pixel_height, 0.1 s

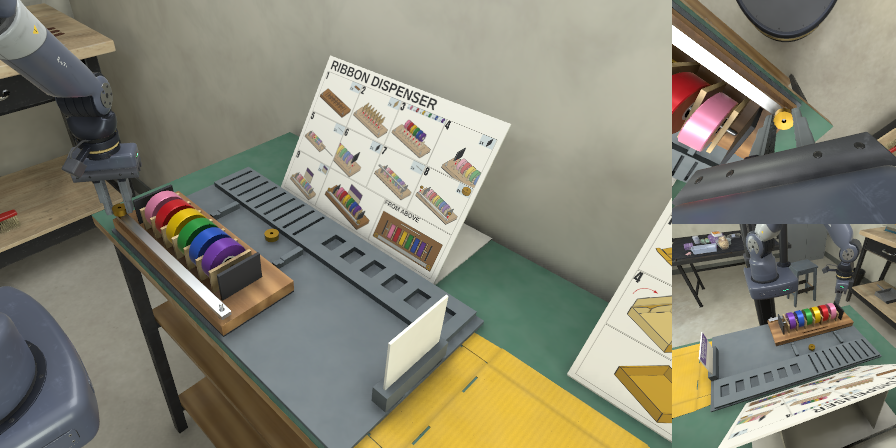R -402 570 778, 0 100 0, -98 0 -18, 25. Base. Camera 637, 1 61 79, 100 -1 0

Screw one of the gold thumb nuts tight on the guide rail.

R118205067500501500488 B500500500
